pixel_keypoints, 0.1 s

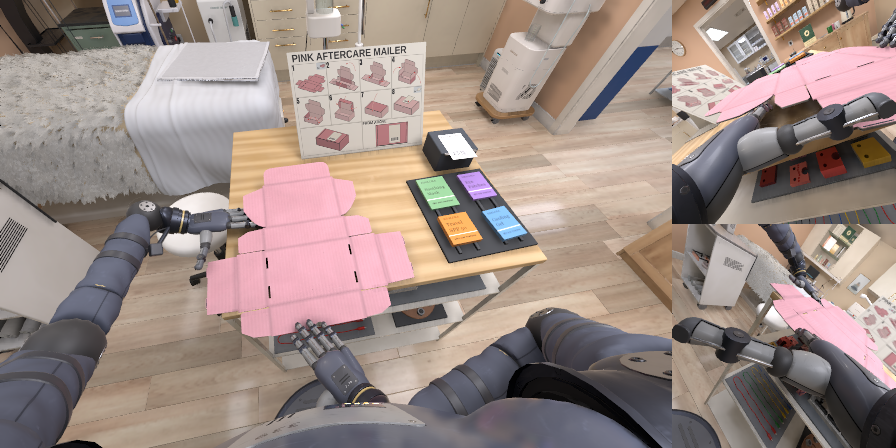R -28 317 573, -21 43 88, -60 -76 23, 96, tips 122 2 32, 27 144 97, 5 155 100, -17 147 96, -38 124 85. L -271 55 747, 38 57 73, -88 47 8, 96, tips 122 -1 31, 27 -143 97, 4 -153 102, -18 -145 98, -39 -125 82. Base. Head -8 54. Camera 1481, 0 -59 -81

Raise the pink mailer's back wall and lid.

R496726490502758491469684492t500499499i501500500m499497503r499503495l500500500 L381488505397541503430509498t500500500i500500500m500499500r500500500l500500500 B500500500
